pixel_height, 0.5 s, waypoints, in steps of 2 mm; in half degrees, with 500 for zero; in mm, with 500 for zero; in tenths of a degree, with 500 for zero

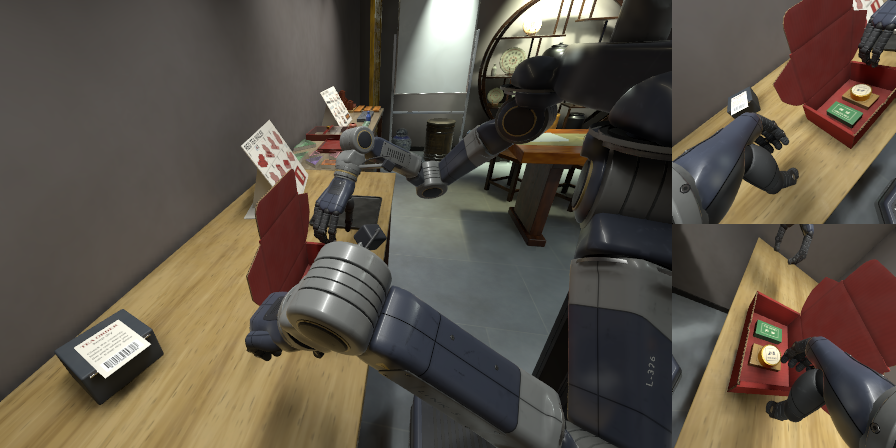R -6 405 659, 0 100 1, -55 0 -84, 63, tips 15 8 124, 21 85 125, 4 86 125, -13 86 122, -27 88 109. L -63 365 299, 13 97 22, 84 0 -54, 38, tips 15 -20 124, 21 -73 125, 4 -74 126, -13 -74 122, -27 -76 109. Base. Camera 1317, -2 49 87, 100 4 0

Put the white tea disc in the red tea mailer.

R341205459500514500501t500499500i500500500m500500500r500500500 L302341476500500500500t500500500i500500500m500500499r500501500l500500500 B500500500
